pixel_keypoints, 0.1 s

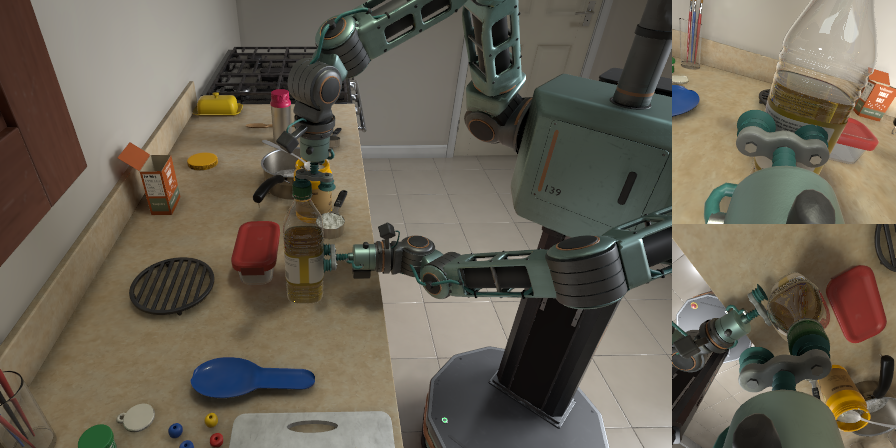R -40 -73 867, -3 81 58, -97 -17 18, 0. L -26 68 949, -100 1 -3, -3 -59 80, 0. Camera 719, 0 -82 -58

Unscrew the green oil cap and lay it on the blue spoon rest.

R476356506483446505472444505 L543546502485544500485554500
